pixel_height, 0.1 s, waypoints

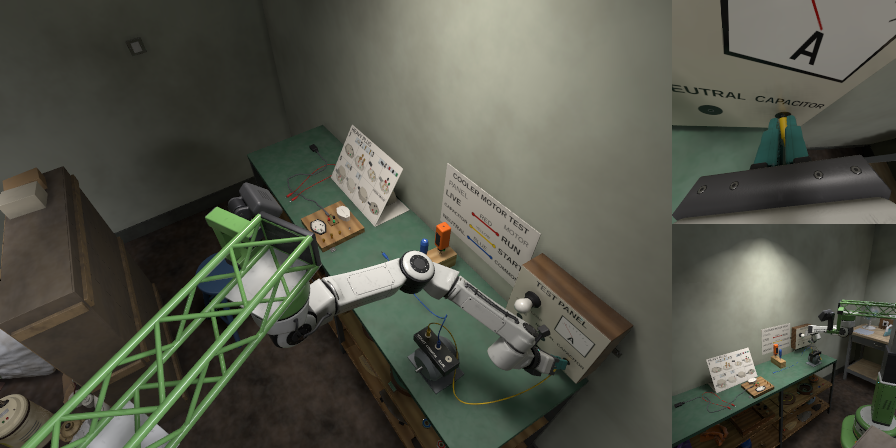R 540 1200 520, 82 56 9, 42 -50 -75, 11. Base. Camera 1336, -7 72 69, 99 10 0

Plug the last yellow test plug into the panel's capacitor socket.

R562359137500499500489 B500500500
